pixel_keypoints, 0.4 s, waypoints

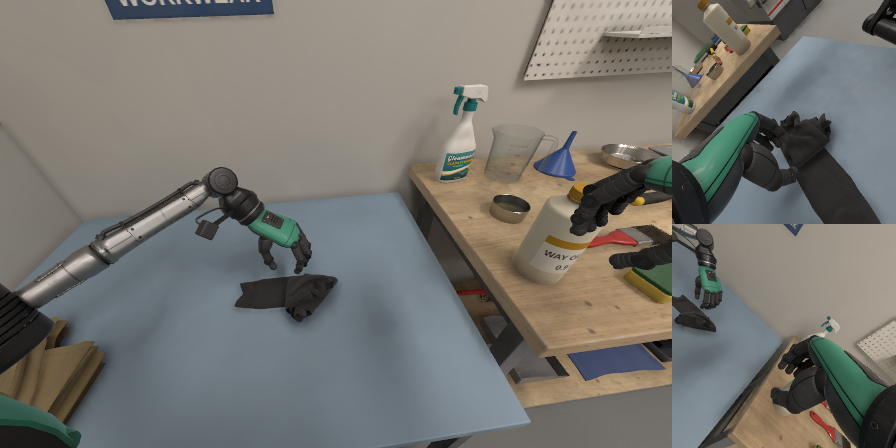R 299 19 286, -7 59 80, -35 -77 54, 30, tips 15 24 124, 21 69 125, 4 69 125, -13 70 122, -28 72 109. L -113 94 571, -1 78 62, -100 -6 6, 40, tips 15 -20 125, 21 -74 126, 4 -75 126, -13 -75 121, -27 -77 109. Base. Head 14 33. Camera 1316, -3 -77 -63

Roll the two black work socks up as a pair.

R886393501788555496744496504t500500500i500500500m500500500r500500500l500501500 L484490520469546527497556514t500500500i500500500m500500500r500500500l500500500
